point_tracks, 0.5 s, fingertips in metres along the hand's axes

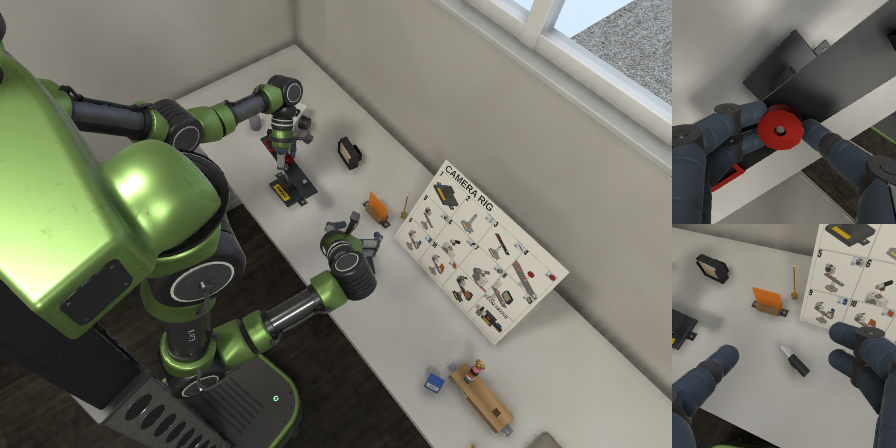R 54 21 1207, 36 -23 90, 88 40 -25, 69, tips 0 -44 146, 12 42 147, -12 42 147. L -146 -189 1501, 2 46 89, -20 87 -45, 24, tips 0 20 144, 12 -21 146, -12 -20 146. Base. Camera 2124, 0 -53 -85
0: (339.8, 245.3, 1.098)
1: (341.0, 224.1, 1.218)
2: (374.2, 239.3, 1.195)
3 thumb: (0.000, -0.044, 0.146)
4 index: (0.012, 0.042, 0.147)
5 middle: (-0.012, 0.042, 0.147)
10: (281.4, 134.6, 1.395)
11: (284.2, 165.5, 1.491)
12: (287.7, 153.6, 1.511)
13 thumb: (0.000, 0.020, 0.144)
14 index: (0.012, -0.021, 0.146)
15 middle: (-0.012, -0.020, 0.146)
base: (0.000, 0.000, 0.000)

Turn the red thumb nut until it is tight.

0: (339.7, 245.2, 1.098)
1: (340.9, 224.1, 1.218)
2: (374.2, 239.3, 1.195)
3 thumb: (0.000, -0.044, 0.145)
4 index: (0.012, 0.043, 0.147)
5 middle: (-0.012, 0.043, 0.147)
10: (279.2, 132.4, 1.399)
11: (281.1, 160.3, 1.501)
12: (290.6, 158.6, 1.502)
13 thumb: (0.000, 0.003, 0.137)
14 index: (0.012, -0.004, 0.141)
15 middle: (-0.012, -0.006, 0.141)
